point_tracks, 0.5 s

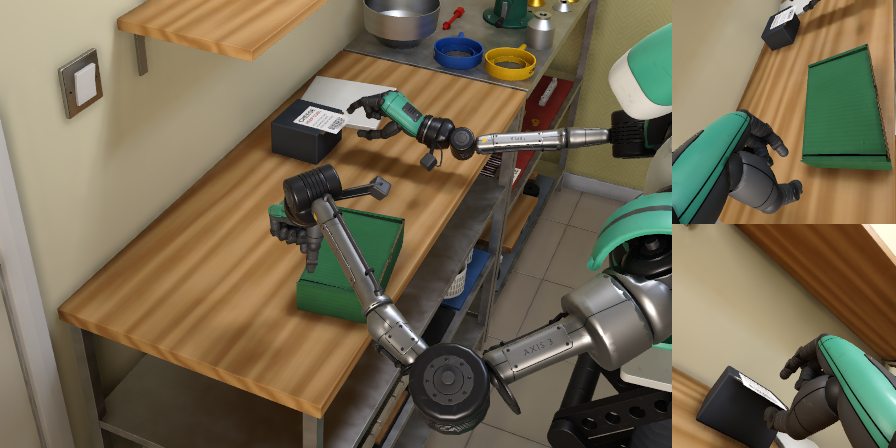R 45 -211 1861, -80 14 59, -41 -84 -36, 23, tips 15 20 124, 15 72 125, 6 44 75, -10 40 67, -21 39 59. L -45 48 1426, -2 81 58, 24 57 -79, 19, tips 15 -23 125, 15 -70 125, 7 -43 74, -10 -40 66, -21 -39 60. Base. Camera 1863, 2 -81 -59
0: (406.4, 107.4, 1.790)
1: (361.0, 129.0, 1.869)
2: (352.6, 110.5, 1.853)
3: (0.015, 0.020, 0.124)
4: (0.015, 0.072, 0.125)
5: (0.006, 0.044, 0.075)
6: (-0.010, 0.040, 0.067)
7: (-0.021, 0.039, 0.059)
10: (306.0, 190.2, 1.356)
11: (308.9, 261.3, 1.411)
12: (303.6, 246.6, 1.441)
13: (0.015, -0.023, 0.125)
14: (0.015, -0.070, 0.125)
15: (0.007, -0.043, 0.074)
16: (-0.010, -0.040, 0.066)
17: (-0.021, -0.039, 0.060)
base: (0.000, 0.000, 0.000)

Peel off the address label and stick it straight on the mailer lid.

0: (388.1, 115.4, 1.818)
1: (340.1, 129.2, 1.889)
2: (335.0, 115.0, 1.876)
3: (0.015, 0.027, 0.124)
4: (0.015, 0.064, 0.125)
10: (306.0, 190.3, 1.356)
11: (308.9, 261.6, 1.411)
12: (303.6, 246.7, 1.441)
13: (0.016, -0.023, 0.124)
14: (0.015, -0.071, 0.125)
15: (0.006, -0.043, 0.075)
